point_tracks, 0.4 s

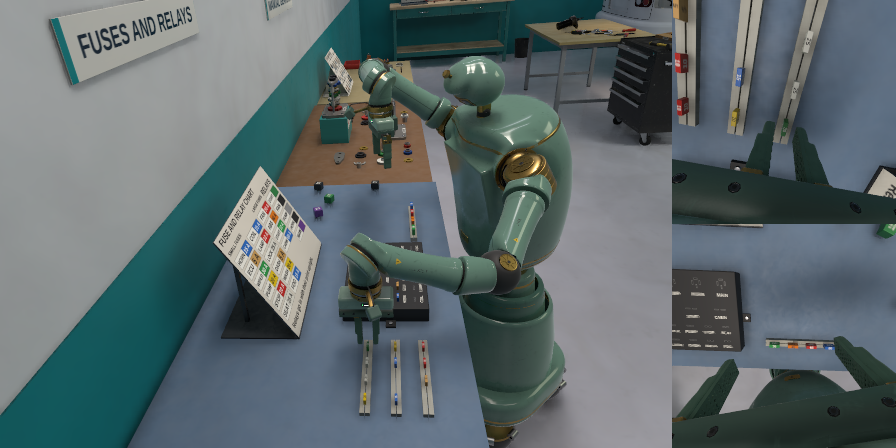R 132 -193 1387, 8 87 48, -17 -46 87, 110. L 69 245 1046, 7 88 48, -99 2 11, 22. Base. Camera 765, -8 -87 -48
0: (379.4, 114.6, 1.329)
1: (387.0, 163.7, 1.330)
2: (375.5, 148.2, 1.443)
10: (364.7, 291.4, 0.989)
11: (357.2, 336.1, 1.048)
12: (376.7, 336.3, 1.043)
base: (0.000, 0.000, 0.000)

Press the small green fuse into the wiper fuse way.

0: (379.4, 114.7, 1.329)
1: (387.0, 163.8, 1.330)
2: (375.5, 148.3, 1.443)
10: (363.9, 297.6, 1.000)
11: (358.6, 341.5, 1.059)
12: (374.7, 341.6, 1.055)
